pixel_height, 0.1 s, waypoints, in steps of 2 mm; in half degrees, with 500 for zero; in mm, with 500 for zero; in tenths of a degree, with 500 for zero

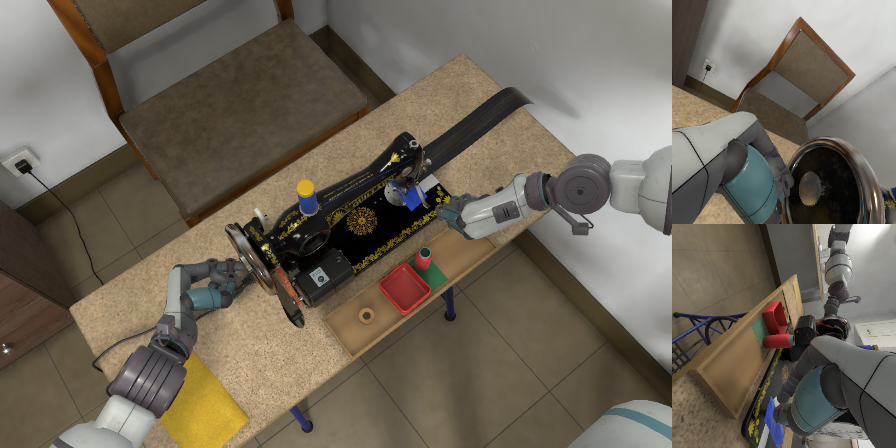R 188 970 467, -42 71 56, -82 -3 -57, 0, tips 21 46 153, 25 70 155, 9 55 92. L -206 931 332, 76 38 53, 65 -30 -70, 0, tips 30 -55 100, 27 -55 151, 8 -54 93. Base. Camera 1800, -3 91 41, 100 3 0

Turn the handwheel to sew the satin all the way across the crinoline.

R452205415500500500501t500501500i500500499m500500500 L251278433500500501500t500500500i498494502m500500500 B500500501
